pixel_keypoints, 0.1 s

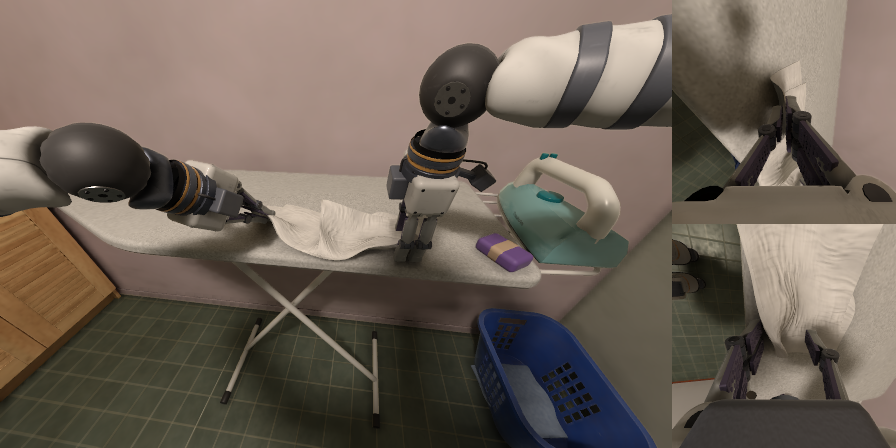R 120 23 389, 1 67 74, 3 -74 67, 55. L -144 -18 422, 31 16 94, 28 -96 7, 3. Camera 1150, 0 -82 -58

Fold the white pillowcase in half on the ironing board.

R587435500570531536566508467 L369458500425478499422491500
